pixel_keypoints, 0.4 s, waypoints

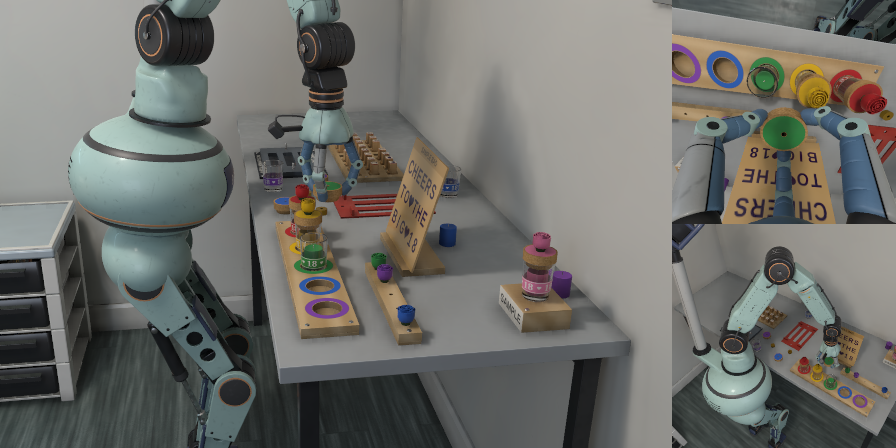R -16 -63 1367, 0 93 37, 23 -36 90, 42, tips 0 -29 146, 25 15 146, -26 15 146. Base. Camera 594, 1 -93 -37

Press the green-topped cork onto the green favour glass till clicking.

R477386479473493484481479474t500526488i467483481m534480479 B500500500
